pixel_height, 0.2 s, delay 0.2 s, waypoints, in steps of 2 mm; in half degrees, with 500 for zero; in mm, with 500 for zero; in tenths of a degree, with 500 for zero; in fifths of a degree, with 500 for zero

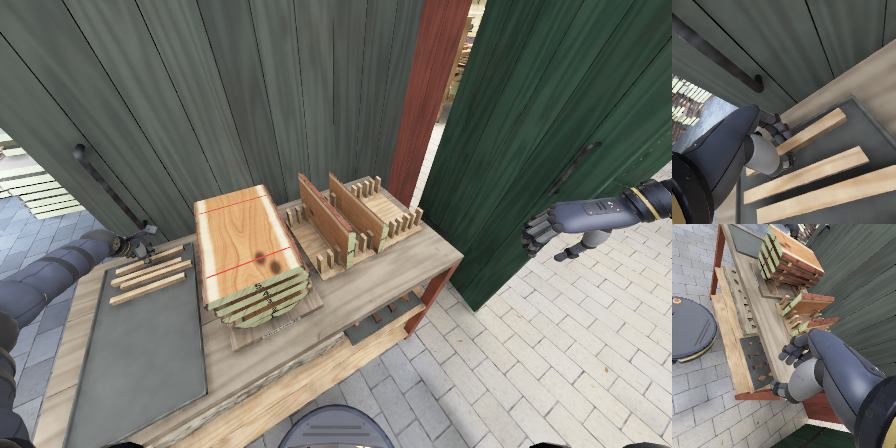R 433 368 282, 0 100 1, -95 0 31, 34, tips 15 22 124, 21 72 125, 4 71 125, -12 72 121, -27 74 109. L -640 630 461, 0 100 0, 54 0 -84, 20, tips 15 -29 124, 24 -64 125, 6 -63 126, -10 -40 66, -22 -39 59. Base. Head 0 45. Camera 1496, 0 71 71, 100 0 0

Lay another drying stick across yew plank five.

R546253564499499499500t501500500i500500500m500501500r500501500l500500500 L149258433501499500481t500498500i499504500m500505499r500500500l500500500 B500500500 E498500
